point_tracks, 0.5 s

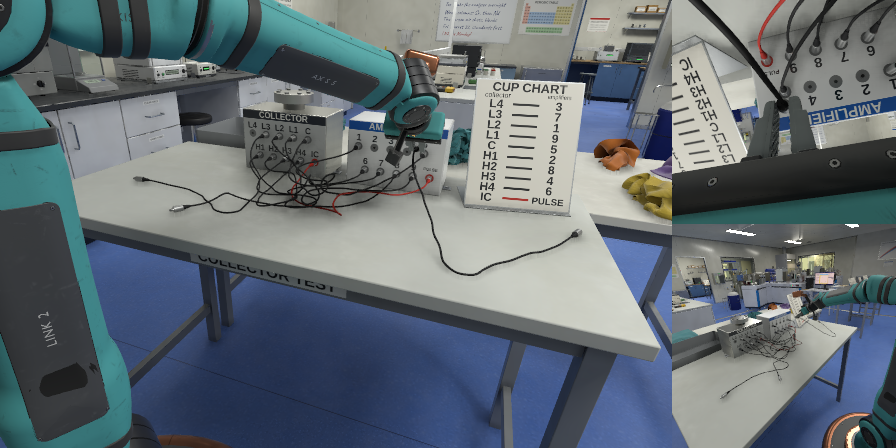R 177 -171 872, 26 21 94, -94 -17 29, 12. Camera 364, 3 -90 -43
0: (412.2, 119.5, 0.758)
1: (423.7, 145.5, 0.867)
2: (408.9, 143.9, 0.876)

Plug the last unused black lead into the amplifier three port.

0: (378.0, 125.1, 0.839)
1: (389.6, 148.1, 0.949)
2: (381.4, 147.1, 0.955)
